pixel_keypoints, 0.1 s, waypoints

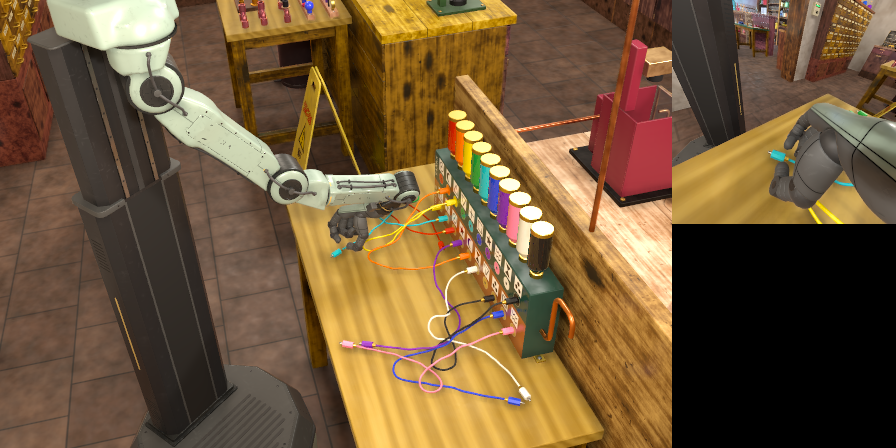R 21 63 2040, -26 91 32, -69 -41 60, 13, tips 22 34 129, 23 79 131, 8 52 89, -14 48 80. Base. Camera 1331, -6 -79 -61

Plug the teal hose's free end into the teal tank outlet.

R515476503506537505500531502t500500500m500501500r500500499 B500500501
